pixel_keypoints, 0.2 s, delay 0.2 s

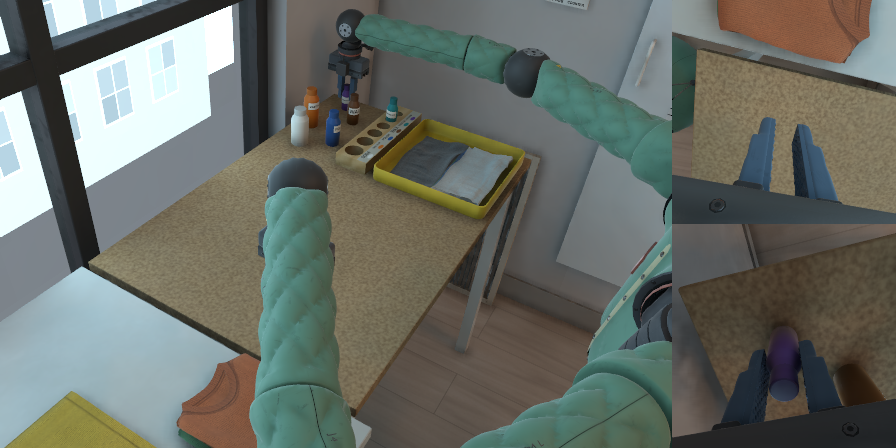R 31 -383 1840, -6 79 62, 85 36 -38, 26. L -65 114 998, -6 78 62, -85 -36 38, 16. Base. Camera 1661, 6 -78 -62

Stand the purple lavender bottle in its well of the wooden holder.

R512248499505302498515308500 L460519500 B500500500
